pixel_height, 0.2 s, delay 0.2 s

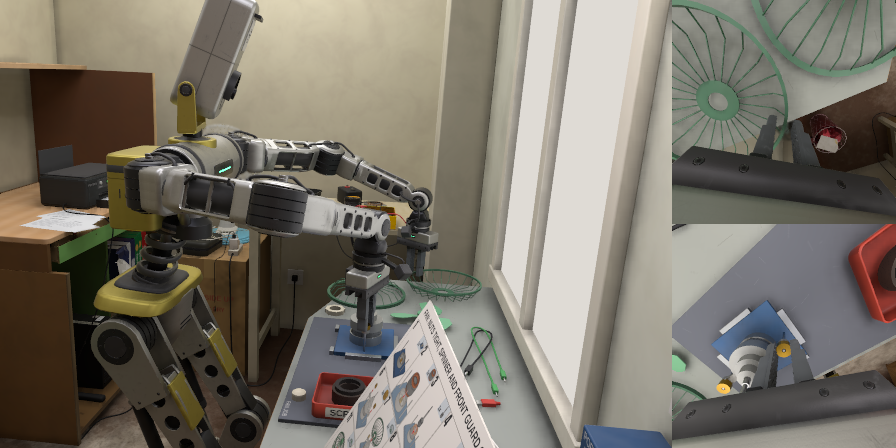R 83 496 1135, 0 100 0, -48 0 -88, 19. L 251 540 1619, 0 100 0, -72 0 70, 22. Base. Camera 579, 1 25 97, 100 -4 0

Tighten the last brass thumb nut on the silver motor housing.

R365322082500609500494 L414269039 B500500500
